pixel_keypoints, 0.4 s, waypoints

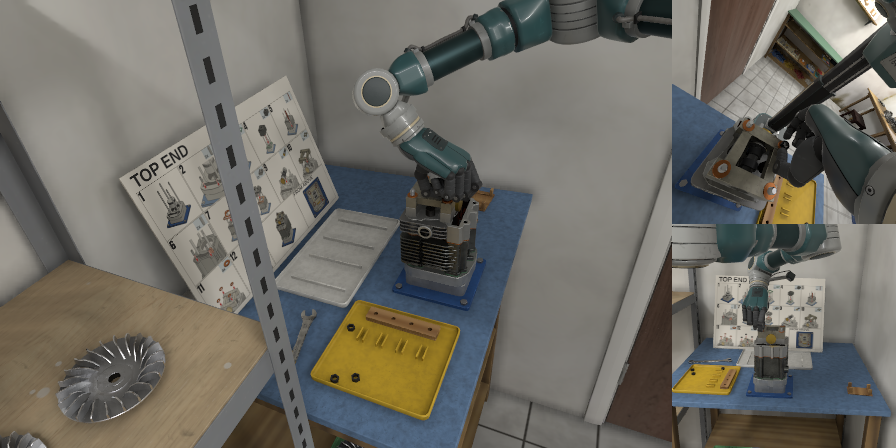R 191 -37 802, 16 82 54, 88 13 -46, 6, tips 17 32 107, 18 63 108, 6 43 74, -10 40 66, -22 39 60. Base. Camera 1443, -10 -82 -57

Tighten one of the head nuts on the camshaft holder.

R609367501605464500616468500t500501499i501492499m500501500r500500500l500500500 B500500500
